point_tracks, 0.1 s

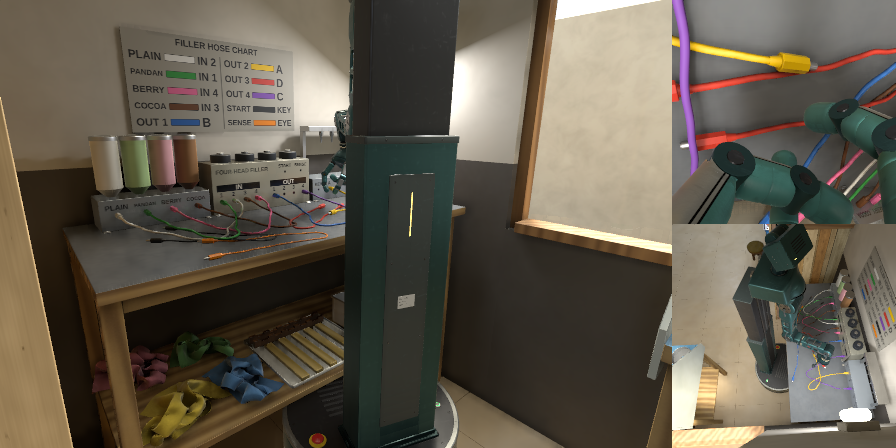R -8 -116 1319, -36 93 -10, -64 -32 -70, 35, tips 0 29 106, 21 12 152, -20 12 152. Base. Camera 298, 1 -97 -25
0: (345.2, 158.0, 1.332)
1: (337.8, 192.5, 1.339)
2: (327.7, 186.5, 1.300)
3: (0.000, 0.029, 0.106)
4: (0.021, 0.012, 0.152)
5: (-0.020, 0.012, 0.152)
base: (0.000, 0.000, 0.000)

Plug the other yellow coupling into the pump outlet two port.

0: (341.2, 161.5, 1.310)
1: (336.4, 197.0, 1.319)
2: (327.9, 192.3, 1.274)
4: (0.021, 0.011, 0.153)
5: (-0.021, 0.012, 0.152)
